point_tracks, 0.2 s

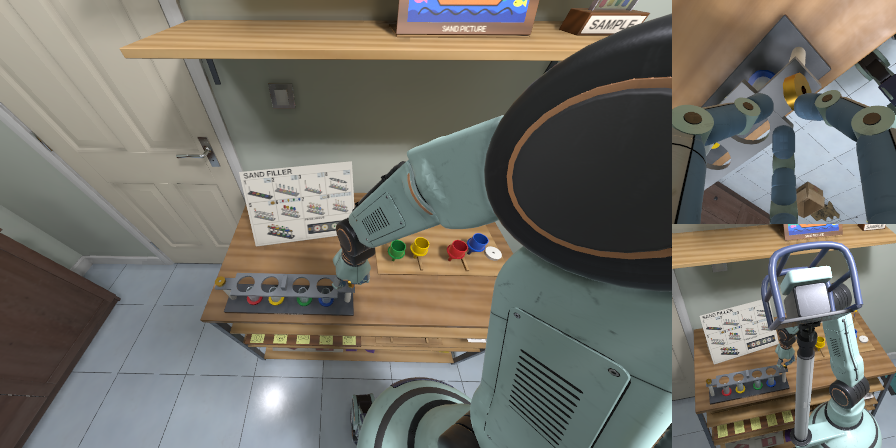R 33 157 641, -6 56 83, 24 81 -53, 19, tips 0 -17 146, 15 9 146, -15 9 147. Base. Head 0 50. Camera 768, 0 -64 -76
0: (351.6, 259.9, 0.542)
1: (344.9, 271.4, 0.652)
2: (348.5, 284.2, 0.631)
3: (0.000, -0.017, 0.146)
4: (0.015, 0.009, 0.146)
5: (-0.015, 0.009, 0.147)
base: (0.000, 0.000, 0.000)
head: (0.000, 0.871)

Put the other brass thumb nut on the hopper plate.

0: (352.4, 261.8, 0.540)
1: (344.5, 271.2, 0.651)
2: (348.0, 284.2, 0.632)
4: (0.014, 0.008, 0.146)
5: (-0.015, 0.008, 0.147)
head: (-0.003, 0.870)
